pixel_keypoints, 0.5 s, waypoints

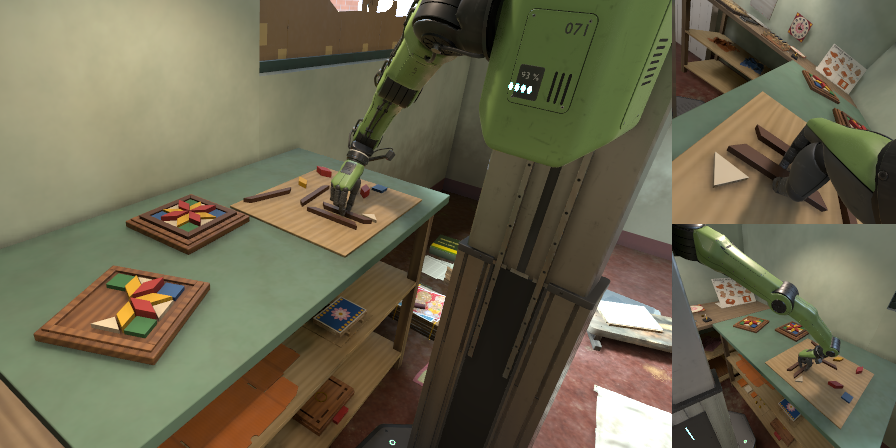R 27 -40 1249, -9 88 46, -57 34 -75, 4, tips 15 33 124, 15 61 125, 6 43 71, -10 40 63. Base. Camera 572, 9 -88 -47

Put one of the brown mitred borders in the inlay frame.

R514406496511465488508467493t501508498i501493498m500500495r500500495 B500500499
